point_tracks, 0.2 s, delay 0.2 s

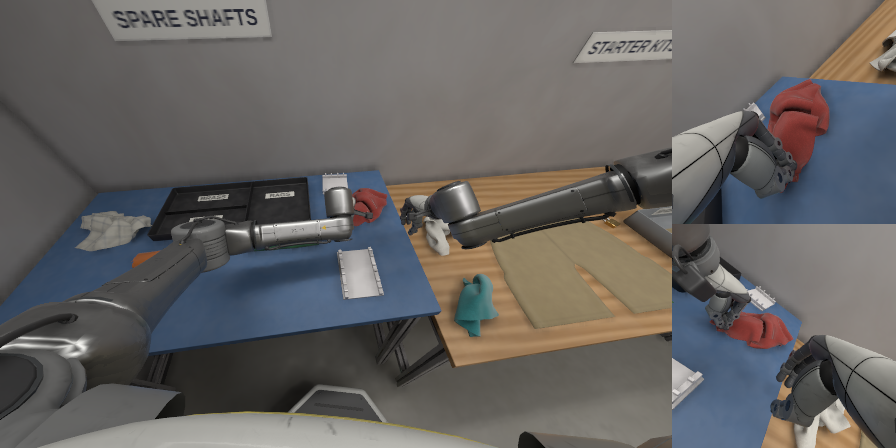R 231 7 713, 0 66 75, -12 -74 66, 26, tips 15 30 134, 25 72 135, 7 72 135, -12 72 132. L 45 -9 830, 1 64 77, -17 76 -63, 0, tips 17 -42 132, 25 -49 134, 6 -46 133, -11 -51 132. Base. Head 5 48. Camera 629, 0 -67 -75
0: (418.1, 196.9, 0.623)
1: (410.0, 230.8, 0.697)
2: (405.2, 219.9, 0.728)
3: (0.015, 0.030, 0.134)
4: (0.025, 0.072, 0.135)
5: (0.007, 0.072, 0.135)
6: (-0.012, 0.072, 0.132)
10: (348.1, 197.2, 0.737)
11: (346.7, 222.7, 0.823)
12: (347.4, 218.6, 0.836)
13: (0.017, -0.042, 0.132)
14: (0.025, -0.049, 0.134)
15: (0.006, -0.046, 0.133)
16: (-0.011, -0.051, 0.132)
base: (0.000, 0.000, 0.000)
head: (0.087, 0.838)

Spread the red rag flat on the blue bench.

0: (418.0, 196.9, 0.623)
1: (410.0, 230.8, 0.698)
2: (405.1, 219.9, 0.728)
3: (0.015, 0.029, 0.134)
10: (348.2, 194.5, 0.728)
11: (346.7, 220.6, 0.815)
12: (347.4, 216.5, 0.827)
13: (0.018, -0.061, 0.123)
14: (0.020, -0.037, 0.128)
15: (0.006, -0.043, 0.131)
